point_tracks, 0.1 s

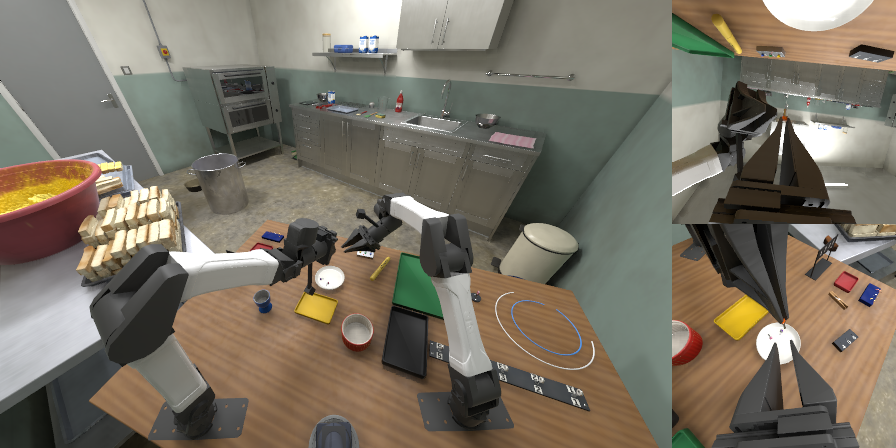R 32 79 743, -78 59 20, -41 -73 55, 17. L -11 87 723, 52 -20 83, -82 -38 42, 6. Camera 1508, 0 -79 -62
0: (374.0, 225.5, 0.718)
1: (347.1, 251.4, 0.733)
2: (342.2, 242.6, 0.753)
10: (308.5, 262.8, 0.623)
11: (328.2, 248.3, 0.729)
12: (334.7, 251.8, 0.718)

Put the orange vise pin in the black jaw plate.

0: (377.7, 220.1, 0.692)
1: (354.1, 249.0, 0.727)
2: (349.7, 240.4, 0.750)
10: (308.1, 261.2, 0.628)
11: (327.9, 248.0, 0.733)
12: (333.0, 250.7, 0.725)
